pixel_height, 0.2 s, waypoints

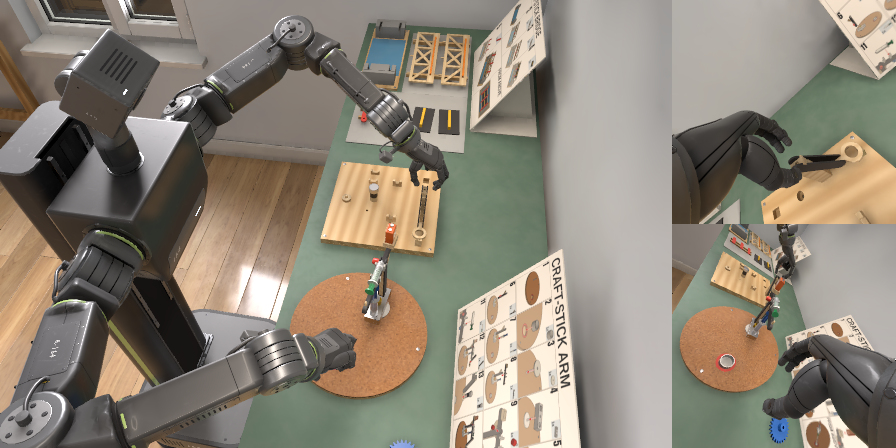R -52 817 376, 0 100 0, 71 0 70, 47, tips 13 10 104, 20 69 106, 5 69 105, -9 34 55, -18 33 50. L 167 879 846, 0 100 0, -98 0 20, 30, tips 13 -18 104, 20 -61 105, 5 -60 105, -8 -34 56, -17 -33 50. Base. Camera 1014, -4 77 64, 100 5 0

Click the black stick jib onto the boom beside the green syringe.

R329362197500500500501t500500500i500500500r500500500l500500500 L424189113500501500501t500500500i500500500m500500500r500500500l500500499 B500500500
